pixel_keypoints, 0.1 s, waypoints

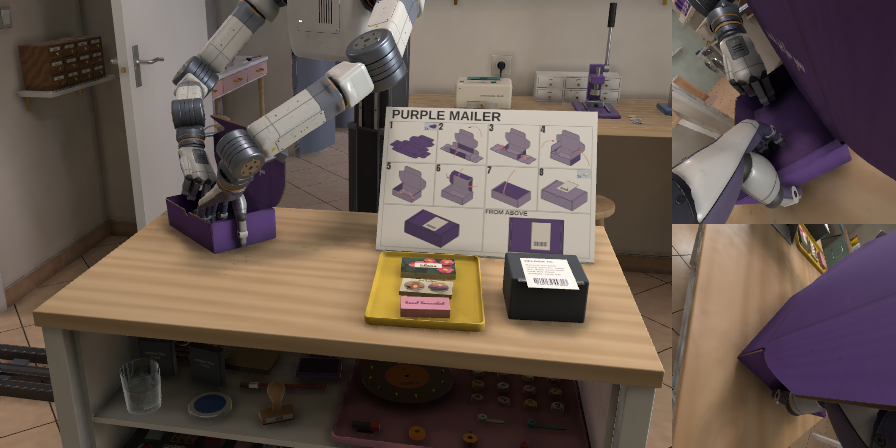R -320 -33 1600, -29 93 25, 61 37 -70, 9, tips 17 37 125, 23 62 124, 6 61 123, -11 43 53, -22 42 51. L -215 24 1462, 9 93 36, 63 23 -74, 62, tips 14 -10 125, 20 -83 125, 2 -90 123, -12 -82 122, -28 -83 109. Base. Camera 541, -1 -94 -34

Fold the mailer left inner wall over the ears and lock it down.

R370405498357477497361481501t500516494i499500500m500500500r500500503l501499501 L386438499404524503386514495t501496500i501501501m502502502r500500500l500500500 B500500500
